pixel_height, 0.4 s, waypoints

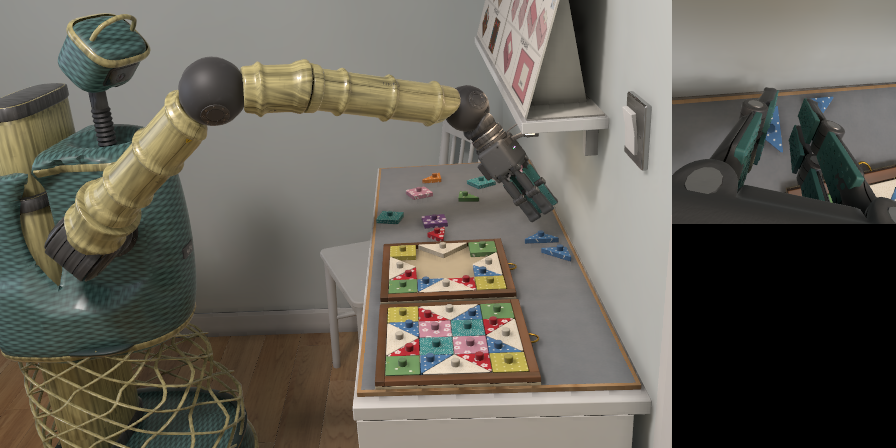R 341 544 1372, 54 79 -28, -45 -1 -90, 25. Base. Camera 629, -3 37 93, 100 9 0

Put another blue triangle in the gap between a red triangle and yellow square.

R543205081500497499500 B500500500
